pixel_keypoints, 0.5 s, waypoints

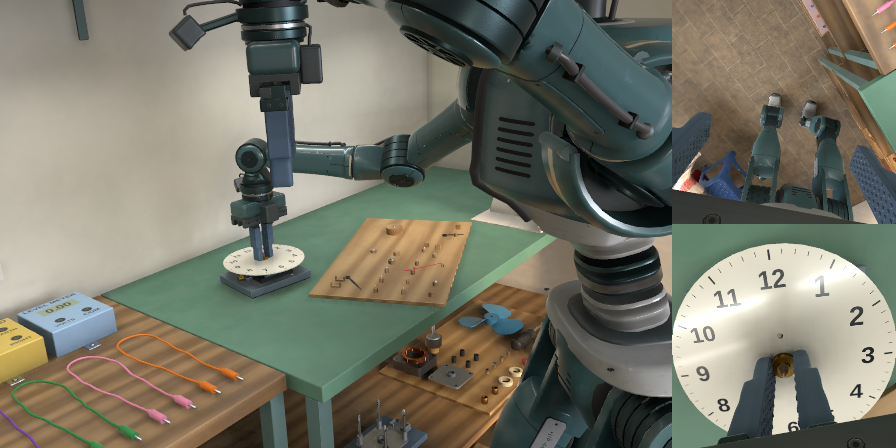R -152 60 1442, 6 95 32, 71 -26 66, 16. L -54 -66 711, 5 95 32, -3 -32 95, 110. Base. Camera 571, -5 -95 -32

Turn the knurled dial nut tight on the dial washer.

R421460500423543504430540496 L438224500 B500500500
